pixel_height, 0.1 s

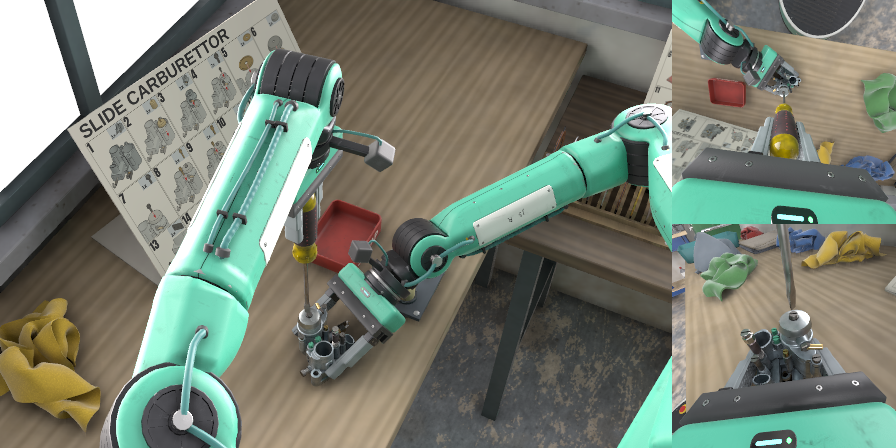R -33 1033 648, -72 46 -51, -58 1 82, 75. L -46 770 664, -2 100 1, -49 0 -87, 31. Base. Camera 1053, -1 76 65, 100 1 0

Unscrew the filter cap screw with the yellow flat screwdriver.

R317348020500500500490 L302221282500552499469 B500500500
